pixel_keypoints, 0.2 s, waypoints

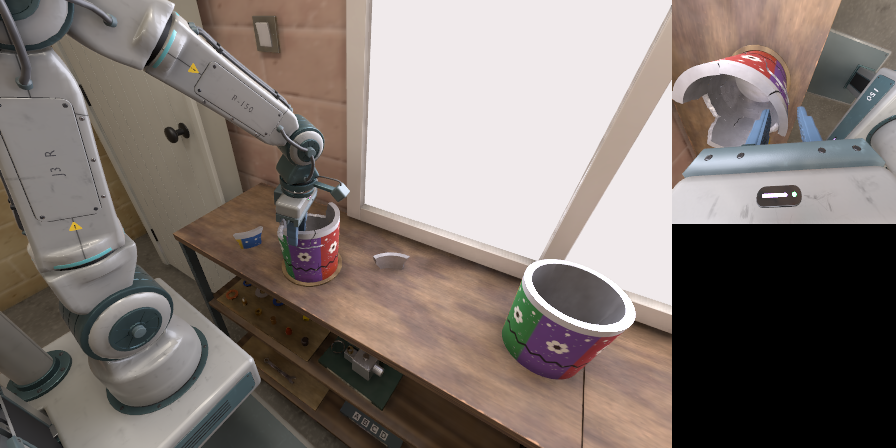R -86 20 667, -10 73 67, -28 63 -73, 38. Camera 579, -2 -80 -60

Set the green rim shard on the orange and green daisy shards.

R491429453490487460482512457
